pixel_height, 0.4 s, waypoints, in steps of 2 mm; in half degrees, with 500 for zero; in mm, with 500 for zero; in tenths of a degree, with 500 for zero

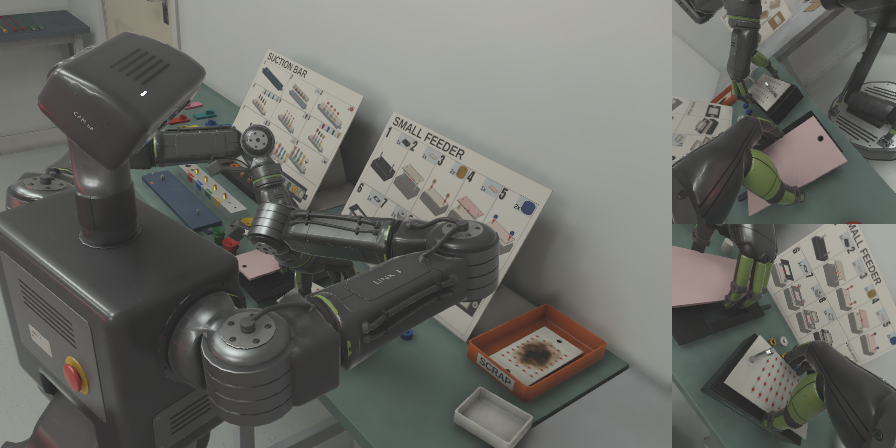R 16 705 934, 19 97 -12, 58 -1 81, 78, tips 15 -1 125, 21 92 125, 4 92 125, -13 87 121, -27 90 109. L -89 720 1107, -4 100 -4, -56 1 83, 79, tips 15 -1 125, 21 -95 125, 4 -95 125, -12 -95 122, -27 -91 108. Base. Camera 1563, 2 50 87, 100 -5 0

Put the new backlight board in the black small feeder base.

R326306428500500500505t500497500i500504500m500503500r500503500l500503499 L273255422500500500485t500487501i500506501m500504500r500501500l500500500 B500500500
